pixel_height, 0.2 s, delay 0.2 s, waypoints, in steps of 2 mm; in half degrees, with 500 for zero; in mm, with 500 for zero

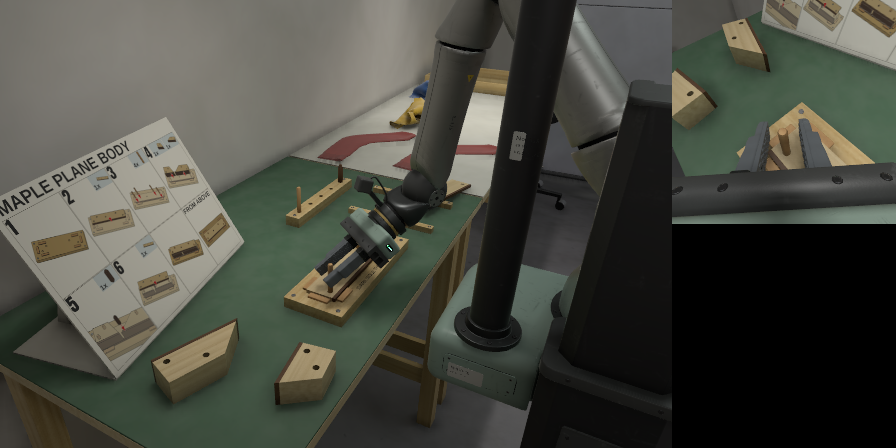R -11 496 744, -75 58 -33, -40 0 92, 30. Camera 1365, 0 47 88, 100 -1 0

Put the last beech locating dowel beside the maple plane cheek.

R321249455500501501500
